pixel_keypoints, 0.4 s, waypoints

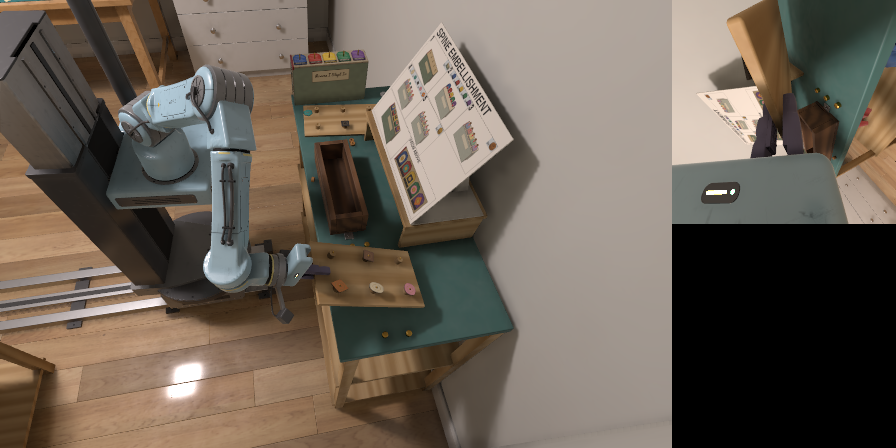R -30 106 804, 89 12 43, -42 56 71, 7. Base. Camera 1670, 4 -55 -83

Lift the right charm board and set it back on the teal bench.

R432602622484593585484599579 B500500500
